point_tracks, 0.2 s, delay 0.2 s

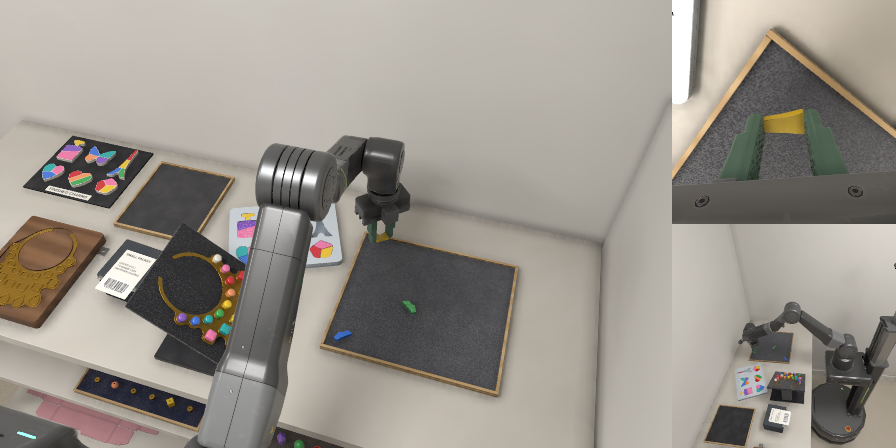R 101 23 1371, 2 68 73, 91 -31 28, 31. Base. Camera 1084, -2 -68 -73
0: (382.0, 194.9, 1.283)
1: (369.8, 236.7, 1.364)
2: (389.8, 229.5, 1.378)
base: (0.000, 0.000, 0.000)

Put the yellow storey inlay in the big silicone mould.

0: (359.8, 186.2, 1.304)
1: (349.2, 222.0, 1.397)
2: (369.0, 226.4, 1.387)
